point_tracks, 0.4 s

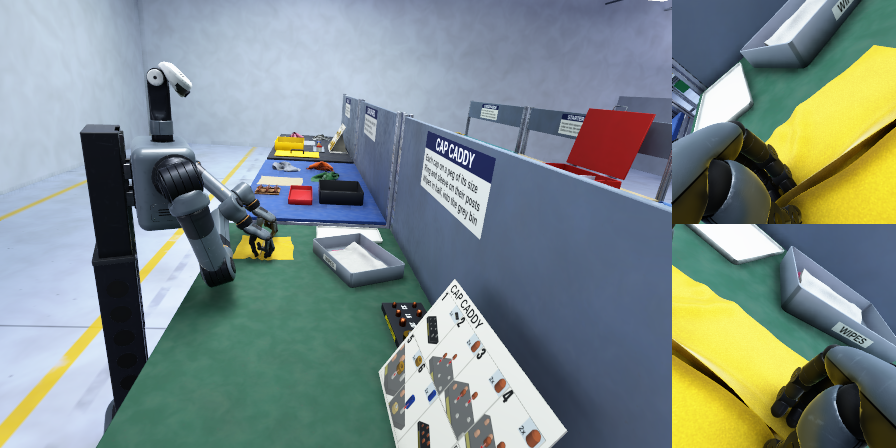R -295 117 1574, -5 94 34, 100 3 8, 20, tips 17 28 123, 25 64 124, 6 65 124, -13 40 64. L -305 55 1753, -6 94 33, -100 -3 -8, 6, tips 18 -36 122, 25 -61 124, 6 -57 123, -14 -43 57. Base. Camera 665, 6 -94 -33
0: (260.2, 224.2, 1.533)
1: (255.4, 252.5, 1.572)
2: (265.6, 252.7, 1.575)
3: (0.017, 0.028, 0.123)
4: (0.025, 0.064, 0.124)
5: (0.006, 0.065, 0.124)
6: (-0.013, 0.040, 0.064)
10: (265.8, 209.5, 1.713)
11: (262.8, 235.3, 1.752)
12: (268.7, 235.5, 1.754)
13: (0.018, -0.036, 0.122)
14: (0.025, -0.061, 0.124)
15: (0.006, -0.057, 0.123)
16: (-0.014, -0.043, 0.057)
base: (0.000, 0.000, 0.000)

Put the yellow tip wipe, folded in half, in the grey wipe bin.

0: (260.1, 225.0, 1.535)
1: (256.6, 253.3, 1.574)
2: (263.7, 253.5, 1.576)
3: (0.018, 0.038, 0.121)
4: (0.025, 0.059, 0.123)
5: (0.006, 0.057, 0.122)
10: (265.7, 210.0, 1.715)
11: (263.2, 235.8, 1.754)
12: (267.8, 236.0, 1.756)
13: (0.018, -0.045, 0.119)
14: (0.025, -0.056, 0.123)
15: (0.006, -0.052, 0.122)
16: (-0.013, -0.041, 0.062)
